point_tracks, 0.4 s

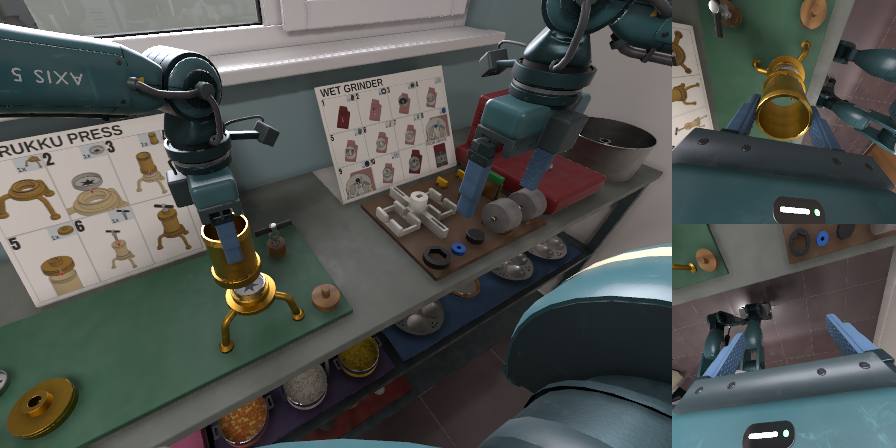R 212 -41 399, 0 75 66, 88 -32 36, 110. L -154 19 444, 0 76 65, 44 58 -69, 64. Base. Camera 514, 0 -75 -66
0: (540.1, 95.7, 0.320)
1: (463.0, 206.2, 0.375)
2: (532.3, 177.9, 0.423)
10: (204.0, 161.8, 0.366)
11: (233.5, 255.6, 0.415)
12: (221.4, 219.8, 0.472)
base: (0.000, 0.000, 0.000)

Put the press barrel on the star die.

0: (539.8, 95.6, 0.320)
1: (462.7, 206.2, 0.375)
2: (532.0, 177.8, 0.422)
10: (213.4, 166.9, 0.372)
11: (241.8, 255.9, 0.425)
12: (228.2, 225.2, 0.474)
